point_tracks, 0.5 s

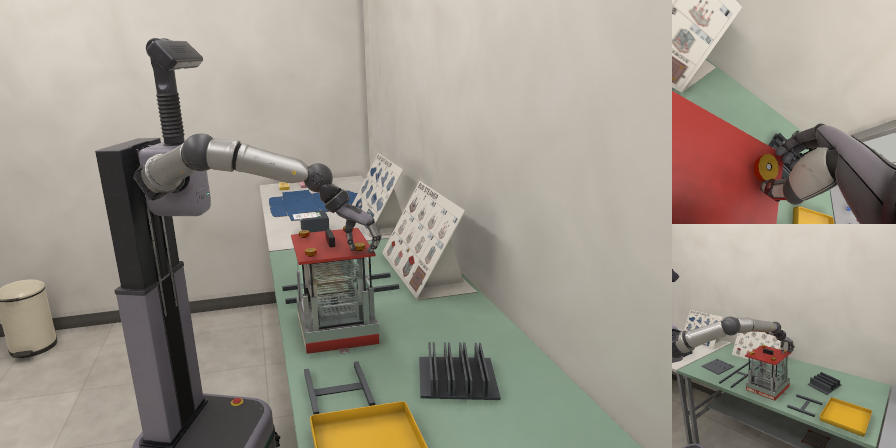R 65 54 1371, 6 95 29, 97 1 -22, 32, tips 11 17 105, 18 61 105, 3 61 105, -11 61 102. Base. Camera 1503, -6 -95 -29
0: (359.1, 197.9, 1.335)
1: (351.0, 244.8, 1.377)
2: (371.9, 245.1, 1.365)
3: (0.011, 0.017, 0.105)
4: (0.018, 0.061, 0.105)
5: (0.003, 0.061, 0.105)
6: (-0.011, 0.061, 0.102)
base: (0.000, 0.000, 0.000)

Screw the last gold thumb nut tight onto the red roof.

0: (351.8, 198.7, 1.329)
1: (344.2, 245.9, 1.370)
2: (364.4, 246.1, 1.360)
3: (0.013, 0.018, 0.105)
base: (0.000, 0.000, 0.002)
